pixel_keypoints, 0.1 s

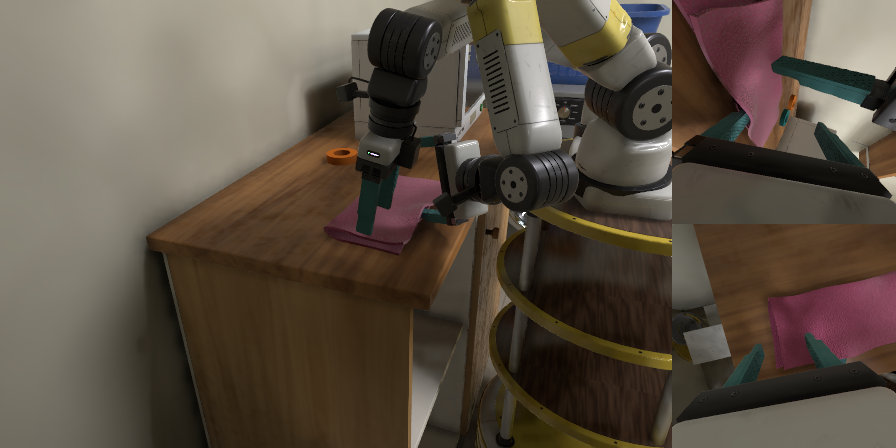R 61 -18 790, -10 80 59, 43 -51 75, 71. L 138 -77 868, -43 -8 90, -19 -96 -18, 109. Camera 1306, -5 -89 -45

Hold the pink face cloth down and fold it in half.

R550379503526502506547459504 L624434502572377502585490502
